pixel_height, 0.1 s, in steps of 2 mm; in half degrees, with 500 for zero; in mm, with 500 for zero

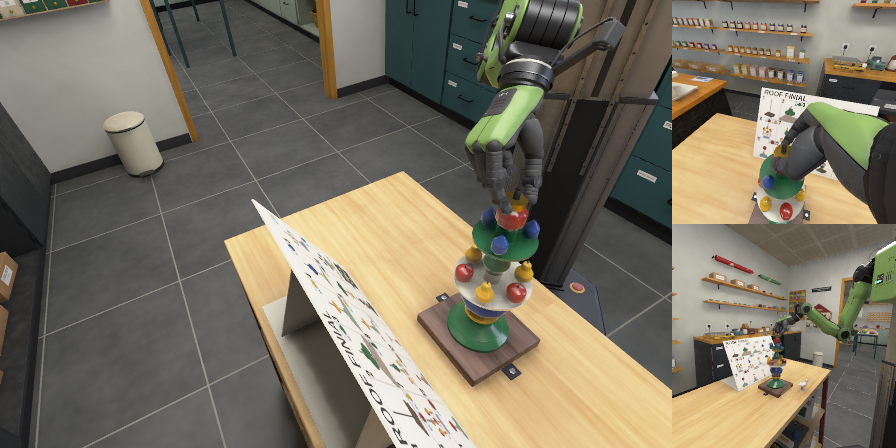R 206 320 378, 22 86 -45, -89 -1 -45, 9, tips 19 31 123, 15 65 126, 7 45 63, -11 43 56. Camera 1403, -5 67 74, 100 8 0

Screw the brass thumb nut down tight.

R514197541501501499491t509535483i508462481m500500500r500500500
